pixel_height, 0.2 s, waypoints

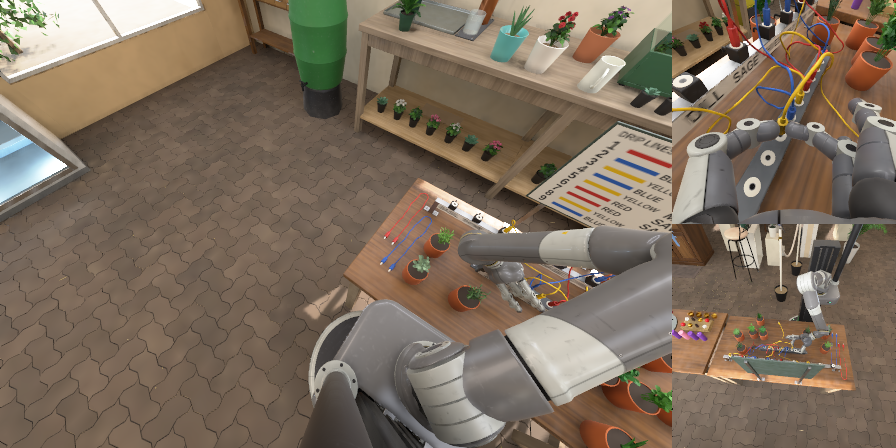R 644 772 208, 81 54 -22, -23 -5 -97, 6, tips 0 -18 158, 30 93 177, 0 12 161, -30 93 177. Base. Head 35 61. Camera 857, 0 87 49, 100 0 0

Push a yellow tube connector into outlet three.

R520279083499500498494t500508495m500487493r500500500 B500500500
